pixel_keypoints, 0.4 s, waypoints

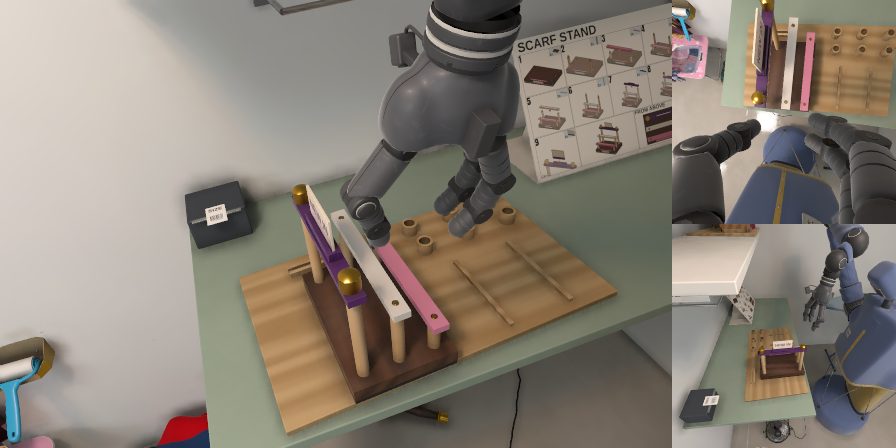R 80 -5 455, -5 64 76, 93 -25 27, 60, tips 0 -42 177, 15 41 178, -15 40 179. Base. Camera 607, -12 -78 -62

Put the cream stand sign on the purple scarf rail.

done
